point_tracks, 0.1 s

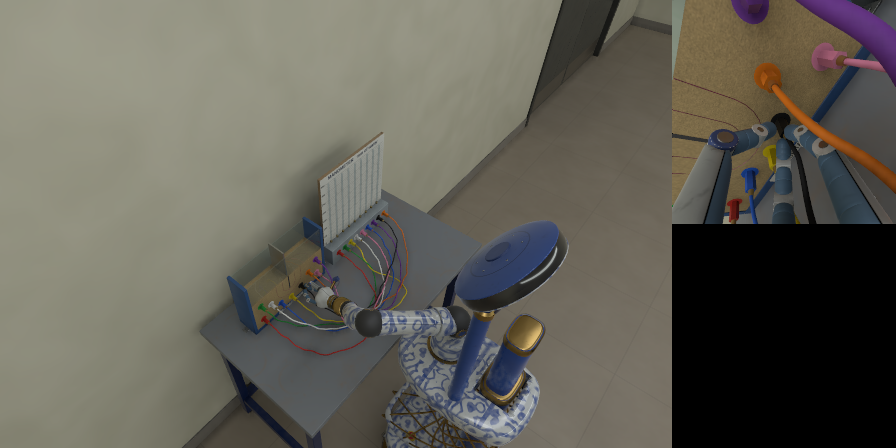R -121 281 2074, -69 -24 68, 24 81 54, 11, tips 0 -19 147, 7 5 150, -11 6 149. Base. Camera 1768, -3 -69 -72
0: (325.9, 297.6, 1.993)
1: (306.1, 285.3, 2.066)
2: (308.0, 290.6, 2.083)
3: (0.000, -0.019, 0.147)
4: (0.007, 0.005, 0.150)
5: (-0.011, 0.006, 0.149)
base: (0.000, 0.000, 0.000)

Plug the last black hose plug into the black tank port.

0: (325.7, 297.5, 1.994)
1: (306.1, 285.9, 2.069)
2: (307.3, 289.4, 2.080)
3: (0.000, -0.019, 0.146)
4: (-0.006, 0.001, 0.143)
5: (0.002, 0.002, 0.143)
